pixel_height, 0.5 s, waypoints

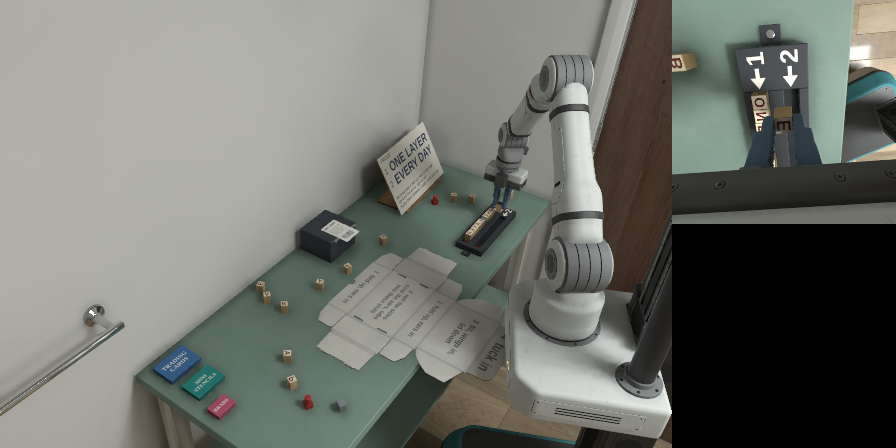R 493 1045 1539, -1 100 -1, 81 0 -58, 17. Base. Camera 1123, 0 59 81, 100 -1 0

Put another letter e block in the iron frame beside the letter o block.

R502204069500500499483 B500500500
